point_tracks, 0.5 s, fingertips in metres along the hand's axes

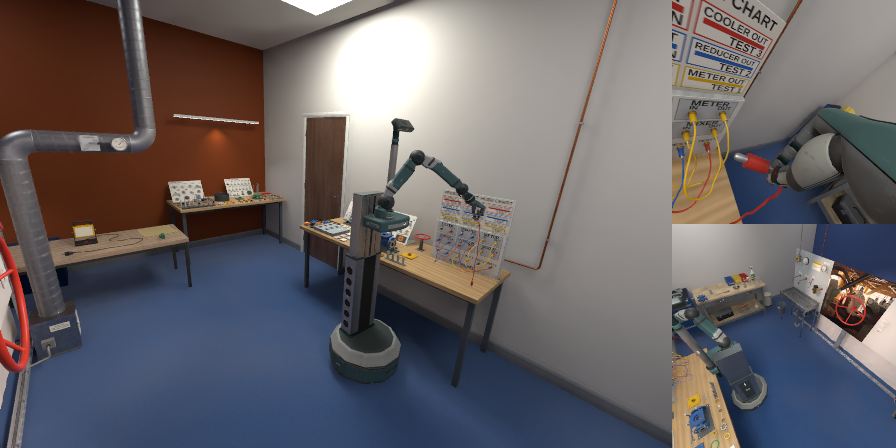R 944 -38 1868, 8 93 35, 98 0 -22, 0, tips 14 35 126, 18 50 125, 6 45 63. Base. Camera 1711, 5 -96 -28
0: (478.2, 200.0, 1.826)
1: (474.8, 217.3, 1.871)
2: (478.0, 217.3, 1.866)
3 thumb: (0.014, 0.035, 0.126)
4 index: (0.018, 0.050, 0.125)
5 middle: (0.006, 0.045, 0.063)
base: (0.000, 0.000, 0.000)

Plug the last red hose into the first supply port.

0: (477.8, 202.0, 1.830)
1: (474.3, 219.2, 1.874)
2: (477.6, 219.2, 1.870)
3 thumb: (0.016, 0.050, 0.121)
4 index: (0.019, 0.039, 0.121)
5 middle: (0.006, 0.044, 0.063)
